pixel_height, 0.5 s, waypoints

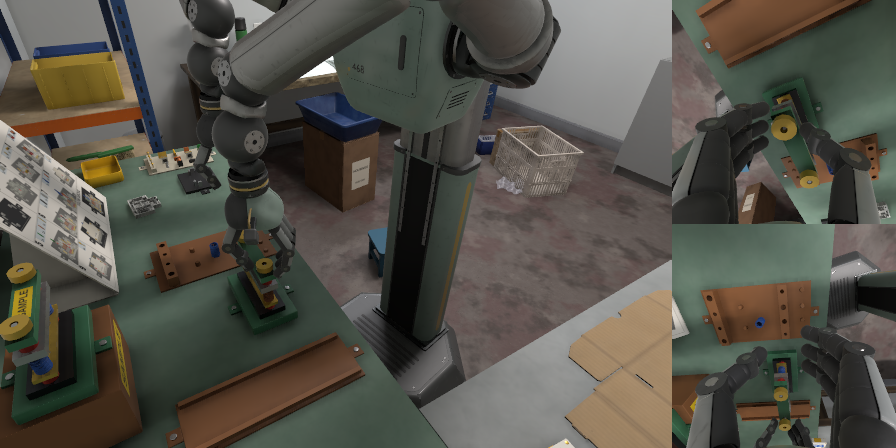R -225 415 747, -1 100 0, 87 0 49, 39, tips 0 -29 145, 23 28 147, 0 28 147, -23 28 147. L -123 459 531, 4 100 -1, -100 4 -5, 36, tips 0 27 145, 23 -25 146, 0 -26 146, -23 -25 146. Base. Camera 600, 0 58 81, 100 0 0

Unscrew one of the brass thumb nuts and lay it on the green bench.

R228178185500500500499t500500500i500500500m500500500r500500500 L263261140501635499499t500499500i500500500m500500500r500500499 B500500500
